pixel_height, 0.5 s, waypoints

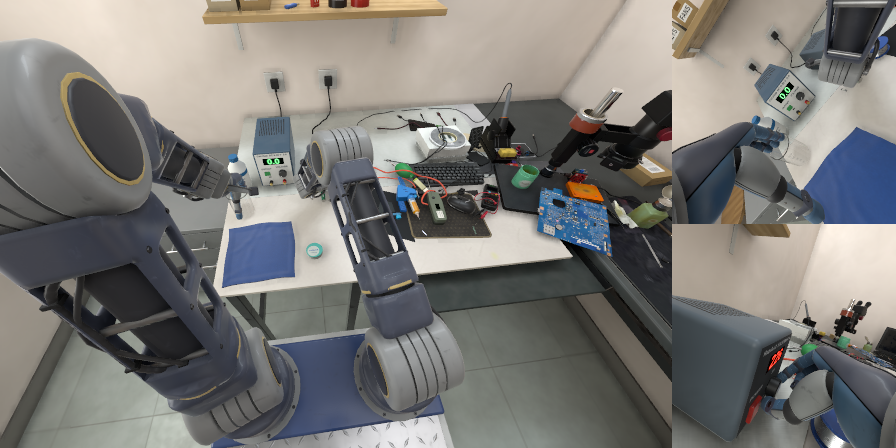R 22 648 733, 11 76 64, 91 -34 25, 14, tips 13 21 104, 13 57 106, 5 36 62, -8 34 55. L -251 500 461, 0 100 0, 12 0 -99, 81, tips 13 10 103, 18 -89 104, 3 -89 105, -11 -90 102. Camera 679, 0 79 61, 100 0 0

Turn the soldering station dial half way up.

R341174031500500500486t501508499i501488497m500500500r500500499 L240200179500500500500
